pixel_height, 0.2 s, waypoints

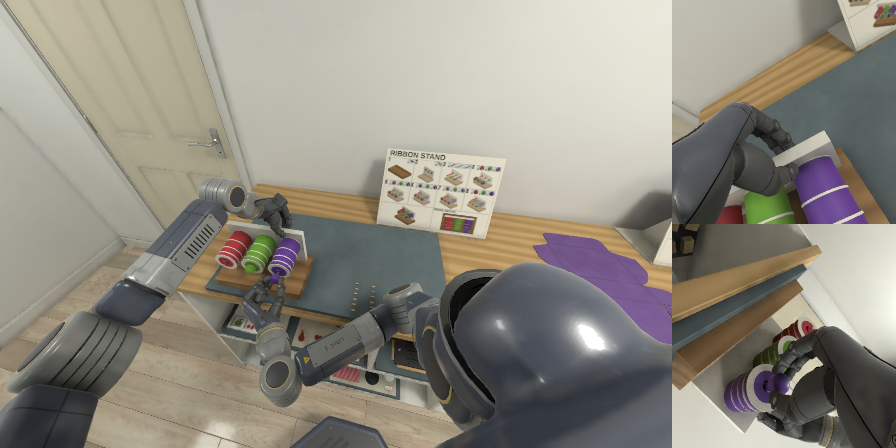R -163 514 334, 18 -8 98, -95 26 20, 18, tips 15 29 124, 24 60 125, 6 62 125, -10 43 56, -22 41 51. L -152 463 475, 17 98 -3, -21 0 -98, 10, tips 15 -33 124, 23 -58 126, 7 -58 126, -10 -43 56, -22 -41 51. Base. Head -33 42. Camera 634, 0 67 74, 100 0 0

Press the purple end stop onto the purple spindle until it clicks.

R274279121501500499486t501518494i498491497m500491496r500500500l500500500 L283230171500500500490t503470486i497517493m499517492r500500500l500500500 B500500500
